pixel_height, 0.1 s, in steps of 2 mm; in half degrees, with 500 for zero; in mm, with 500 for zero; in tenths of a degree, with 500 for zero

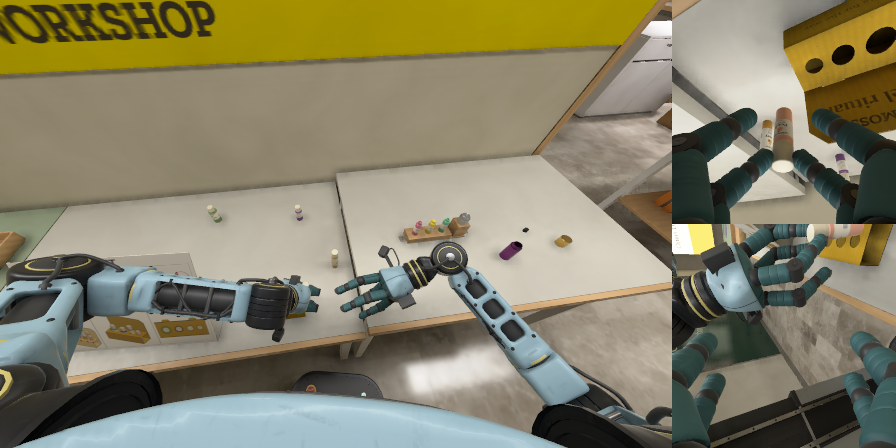R 39 505 164, -87 41 -28, 39 91 12, 99, tips 19 -58 131, 19 58 131, -19 58 131, -19 -58 131. L -89 591 219, 13 90 43, -96 -1 30, 40, tips 19 28 131, 19 -28 131, -19 -16 131, -19 14 130. Base. Camera 1541, 0 79 61, 100 0 0

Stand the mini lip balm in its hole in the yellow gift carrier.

R352302518500500500501t500501500i500500500m500500500r500500500 L290302464504492498499t500499500i500500500m500512496r500487495 B500500500
